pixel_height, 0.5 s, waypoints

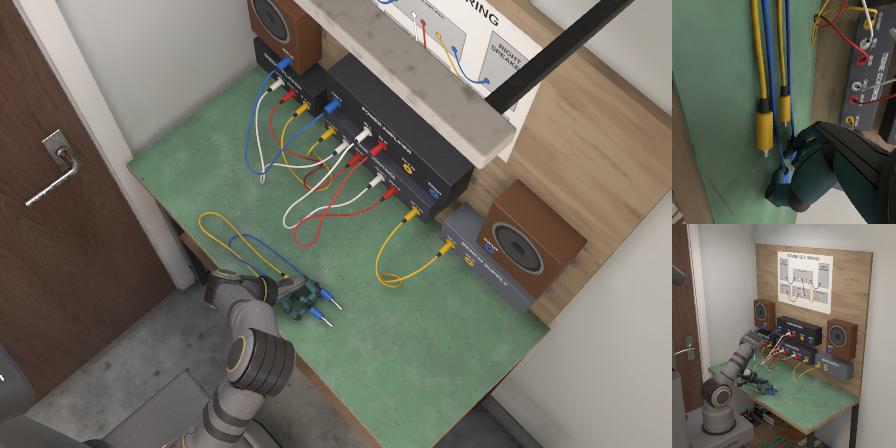R -51 1591 478, 53 73 -43, 63 0 77, 9, tips 14 24 90, 14 55 92, 5 37 62. Base. Camera 1593, 0 92 39, 100 0 0

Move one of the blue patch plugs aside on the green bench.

R310308001500500500493t501505500i501495500m500500500
